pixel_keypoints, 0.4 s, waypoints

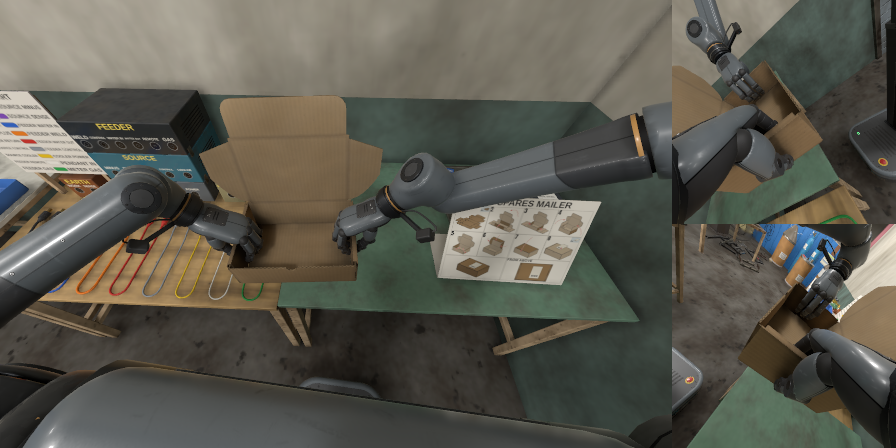R 40 53 554, -3 60 80, -100 -1 -3, 4, tips 17 39 123, 25 59 124, 6 59 124, -14 60 121. L -209 68 543, 2 60 80, -100 2 1, 4, tips 17 -39 122, 25 -59 124, 6 -60 124, -14 -61 120. Base. Camera 1578, 0 -60 -80

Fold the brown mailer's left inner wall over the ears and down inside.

R522480490520531492512531492t505526488i499488495m500492497r500497499 L384493487402542490410541490t503480491i499511495m500505498r500502499 B500500500
